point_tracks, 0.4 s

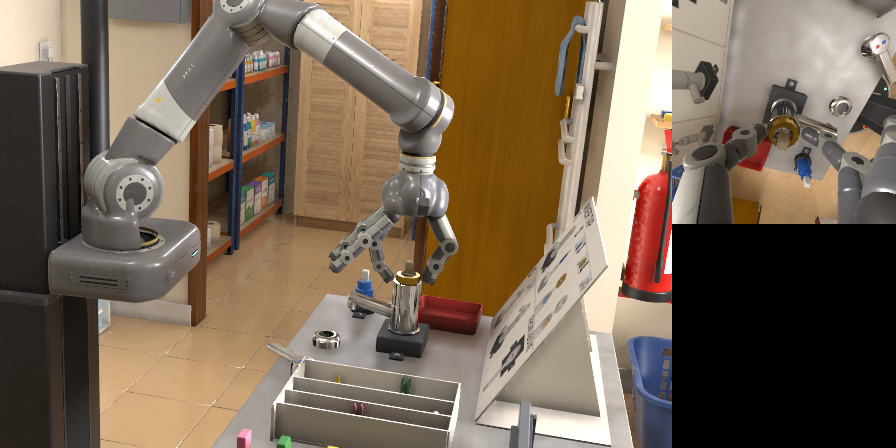R 124 80 1472, -6 96 27, -100 -5 -3, 47, tips 0 -36 176, 30 125 157, 0 34 178, -30 125 156. Camera 604, 6 -96 -27
0: (413.1, 201.9, 1.440)
1: (427.1, 270.6, 1.473)
2: (388.0, 268.7, 1.471)
3: (0.000, -0.036, 0.176)
4: (0.030, 0.125, 0.157)
5: (0.000, 0.034, 0.178)
6: (-0.030, 0.125, 0.156)

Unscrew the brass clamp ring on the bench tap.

0: (413.1, 201.5, 1.440)
1: (422.8, 272.6, 1.459)
2: (392.6, 266.1, 1.485)
3: (0.000, -0.031, 0.176)
5: (0.000, 0.029, 0.178)
6: (-0.030, 0.126, 0.157)
